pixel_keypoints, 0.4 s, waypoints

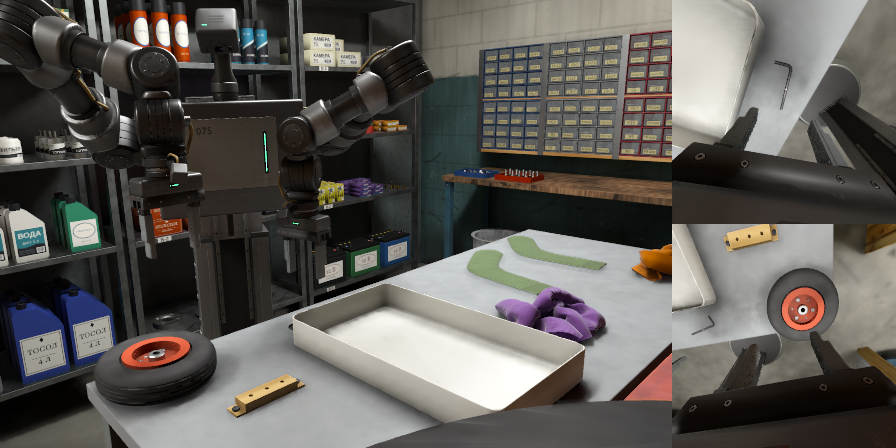R -278 37 901, 3 97 22, -71 18 -68, 70. L -65 98 1132, 3 97 23, -80 -11 59, 70. Base. Camera 460, -3 -97 -23

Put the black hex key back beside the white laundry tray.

done
